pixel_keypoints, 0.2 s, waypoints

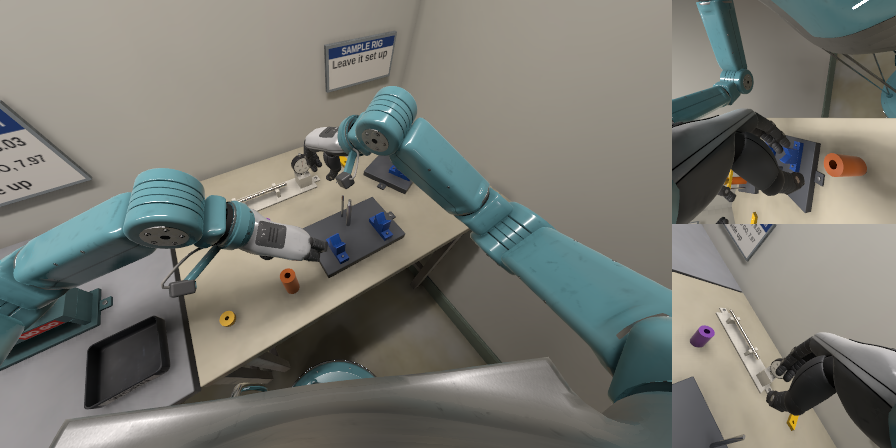R -31 -122 511, -6 38 92, -76 -62 21, 26, tips 15 26 124, 21 66 125, 4 67 125. L -75 56 425, 3 26 96, -100 -5 4, 43, tips 15 -18 124, 21 -75 125, 4 -76 125. Base. Head -6 55. Camera 1309, 0 -58 -82

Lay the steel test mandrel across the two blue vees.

R463369559472433548459414547t500501500i500500500m500500501 L426545511434552514467563499t500500500i500500500m500501500 B500500500
